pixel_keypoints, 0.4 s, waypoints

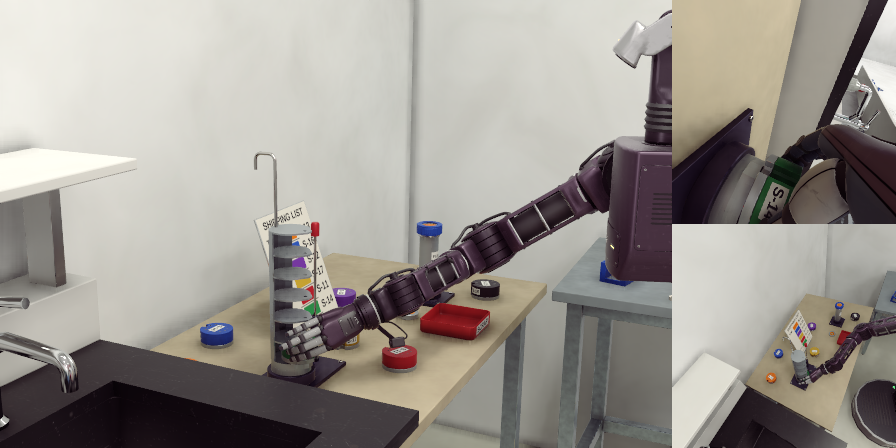R -57 223 1590, -80 35 49, -43 22 -87, 62, tips 13 2 106, 18 76 106, 3 77 105, -13 107 94, -27 89 85. Base. Camera 678, 0 -97 -24

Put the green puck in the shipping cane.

R511651506467670502450690510t500517500i500488500m500494500r500500500l500500500 B500500500
